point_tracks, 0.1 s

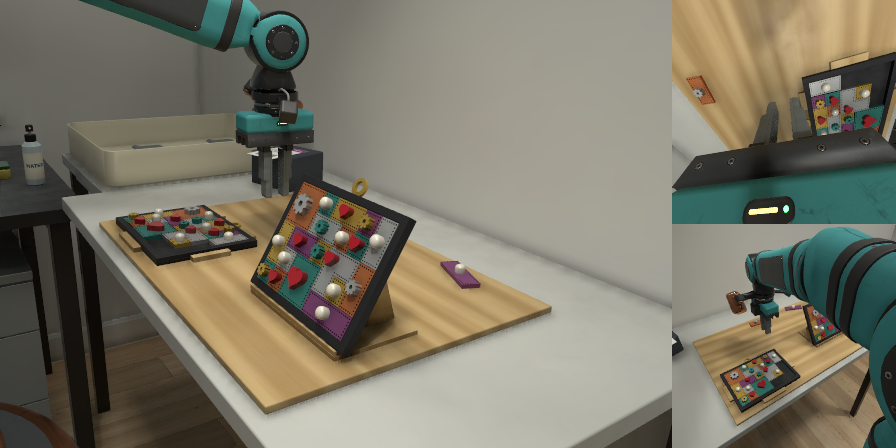R -96 -56 957, -3 95 32, -85 14 -50, 18. Camera 354, 3 -95 -32
0: (274.2, 111.1, 0.918)
1: (284.8, 186.3, 0.966)
2: (263.2, 189.0, 0.947)

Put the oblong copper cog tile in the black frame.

0: (311.2, 108.2, 0.938)
1: (320.1, 182.1, 0.985)
2: (299.3, 184.5, 0.967)
